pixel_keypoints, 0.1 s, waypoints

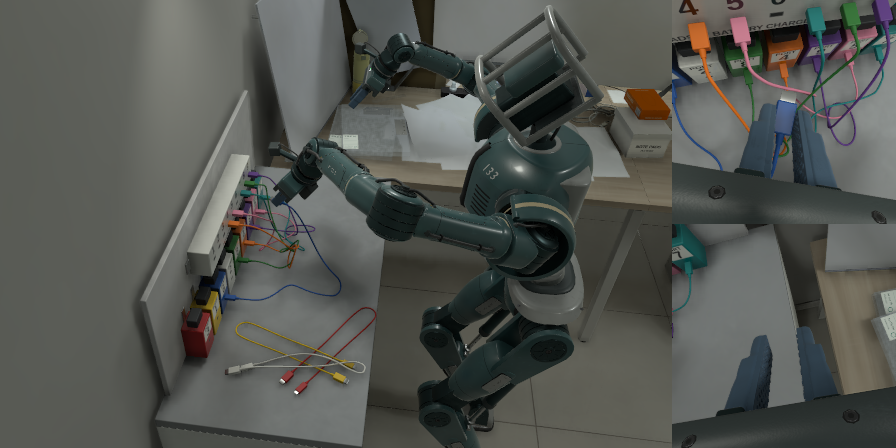R 52 -352 1812, -58 56 59, 13 -65 75, 22. L -133 -61 1505, -50 42 76, 52 -56 65, 15. Base. Camera 1175, 2 -76 -65

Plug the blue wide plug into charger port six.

R543272500516321500518310500 L464419507443454501438461507 B500500500
